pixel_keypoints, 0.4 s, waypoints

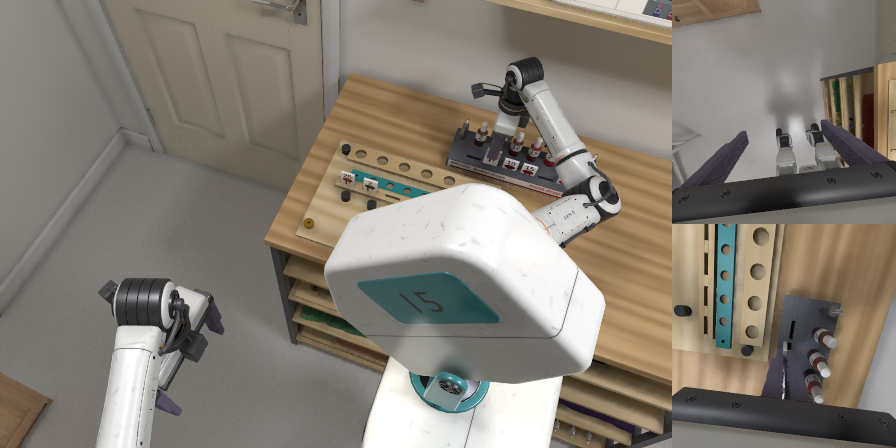R 393 -178 1368, 0 52 86, 36 -80 49, 5. L -224 227 873, 0 51 86, 38 -80 47, 128. Base. Camera 1172, 0 -51 -86

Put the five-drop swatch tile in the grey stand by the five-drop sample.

R670341504657394506659386503 L340674500 B500500500
